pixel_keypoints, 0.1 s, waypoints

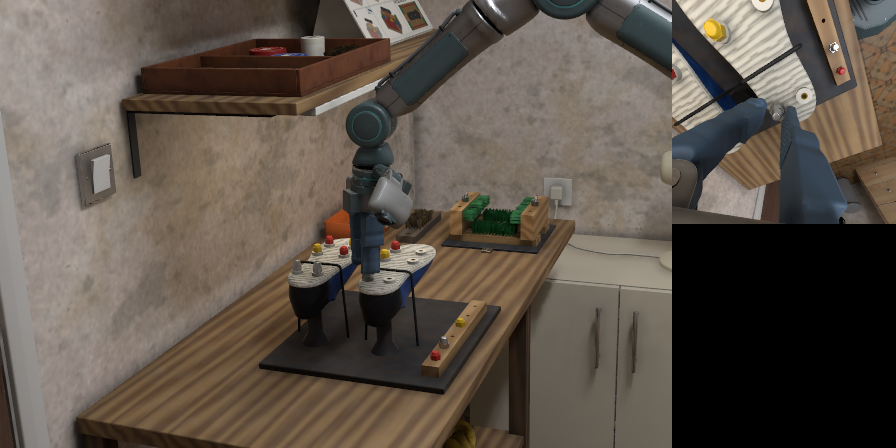R 57 72 1696, -1 96 27, 35 25 -90, 23. Camera 1557, -5 -96 -29

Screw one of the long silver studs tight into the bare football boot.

R534460500524557497547562509
